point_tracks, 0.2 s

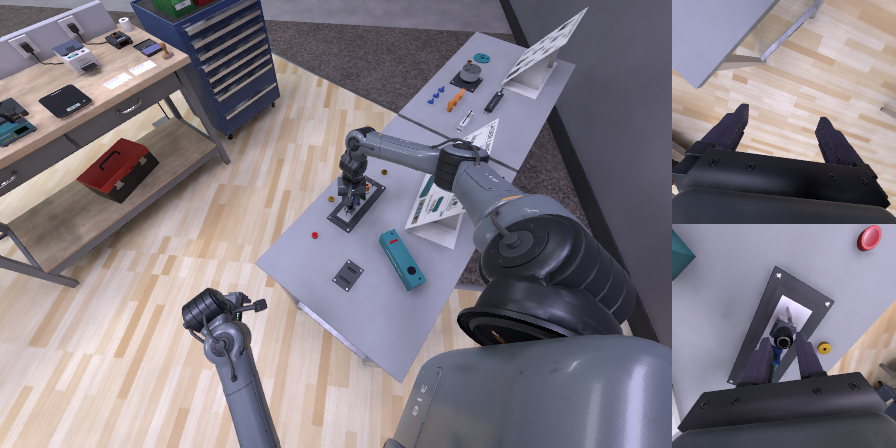R 54 -84 974, 0 47 88, -100 1 -1, 33. L -256 266 708, 3 44 90, 5 90 -44, 94. Base. Camera 897, 0 -47 -88
0: (350.9, 181.1, 0.868)
1: (356.2, 200.6, 0.974)
2: (342.1, 200.8, 0.974)
10: (223.8, 314.4, 0.601)
11: (239.7, 342.6, 0.683)
12: (244.3, 298.6, 0.734)
base: (0.000, 0.000, 0.000)

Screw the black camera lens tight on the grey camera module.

0: (350.9, 181.3, 0.868)
1: (355.4, 198.1, 0.979)
2: (343.0, 203.6, 0.968)
10: (223.7, 314.6, 0.600)
11: (239.6, 342.8, 0.683)
12: (244.2, 298.7, 0.733)
